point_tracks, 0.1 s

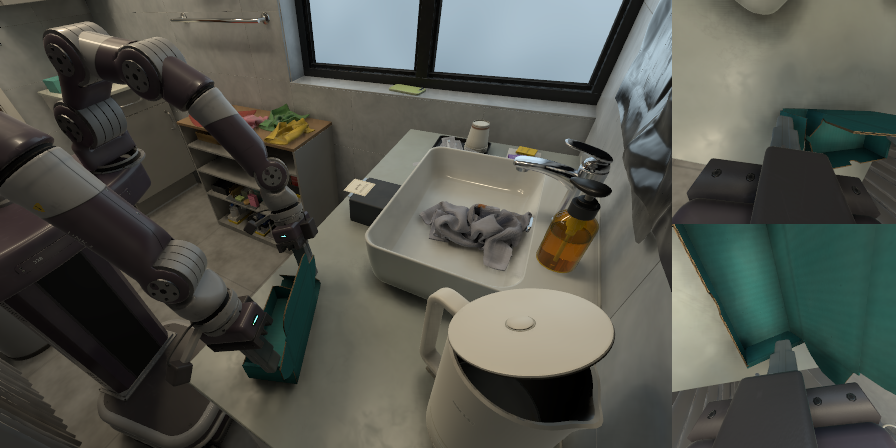R -108 226 520, 44 74 51, 87 -23 -43, 0. L -58 103 695, 31 90 30, -26 39 -88, 0. Base. Camera 559, -7 -76 -64
0: (224.0, 317.3, 0.459)
1: (264.6, 360.2, 0.524)
2: (274.1, 359.7, 0.516)
10: (289.4, 220.3, 0.659)
11: (307.2, 271.9, 0.686)
12: (310.2, 267.2, 0.704)
base: (0.000, 0.000, 0.000)

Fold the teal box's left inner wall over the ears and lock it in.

0: (226.1, 319.9, 0.466)
1: (265.6, 361.4, 0.532)
2: (275.0, 361.1, 0.524)
10: (289.1, 219.5, 0.658)
11: (307.7, 270.6, 0.687)
12: (310.6, 265.8, 0.705)
